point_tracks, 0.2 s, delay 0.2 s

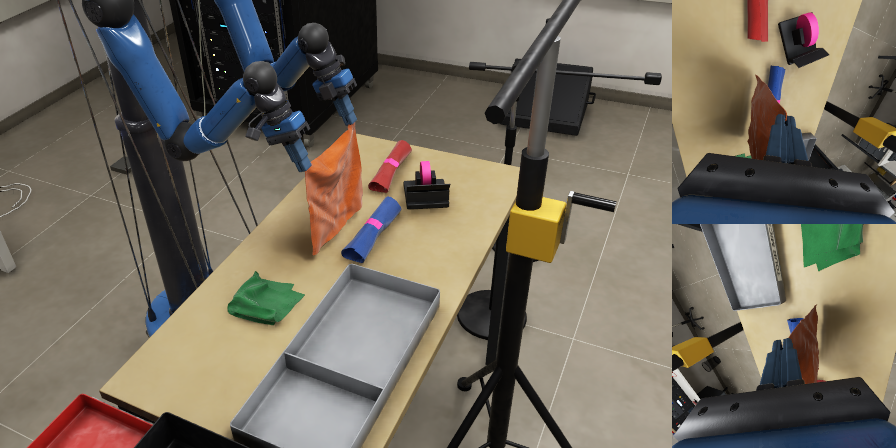R -76 -139 1620, 41 82 39, -78 10 61, 2. L 36 -272 1785, 41 82 39, 78 -10 -61, 2. Base. Camera 1165, -6 -80 -60
0: (279.8, 118.6, 1.573)
1: (306.1, 163.0, 1.613)
2: (299.1, 164.4, 1.627)
10: (329.6, 75.7, 1.738)
11: (352.2, 117.1, 1.778)
12: (345.4, 118.7, 1.792)
base: (0.000, 0.000, 0.000)

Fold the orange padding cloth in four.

0: (279.8, 118.5, 1.573)
1: (305.8, 163.0, 1.614)
2: (299.4, 164.4, 1.626)
10: (329.7, 75.5, 1.737)
11: (352.0, 116.9, 1.778)
12: (345.8, 118.4, 1.790)
